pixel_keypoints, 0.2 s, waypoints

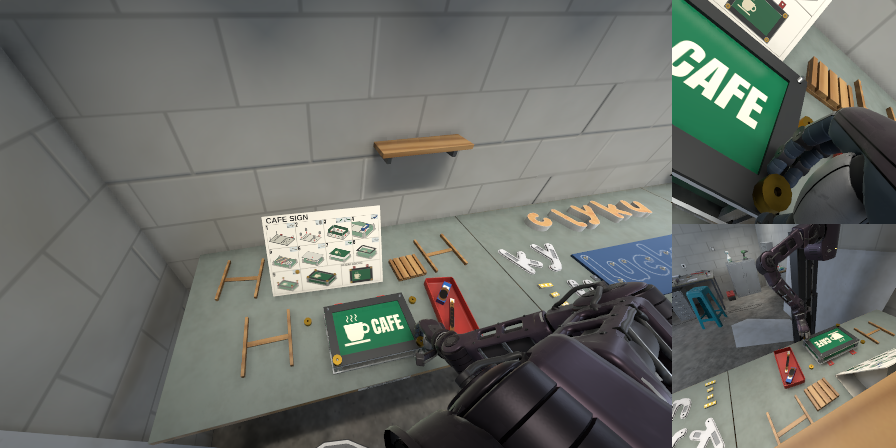R 249 341 682, 0 75 67, -3 -67 75, 26, tips 11 20 104, 21 58 105, 5 59 105, -8 36 47, -18 35 42. Base. Head -28 42. Camera 1605, 0 -74 -67

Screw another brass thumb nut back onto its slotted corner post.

R595644499587689493582658506t501494500i500507500m500506500r500498505l500498504 B500500500
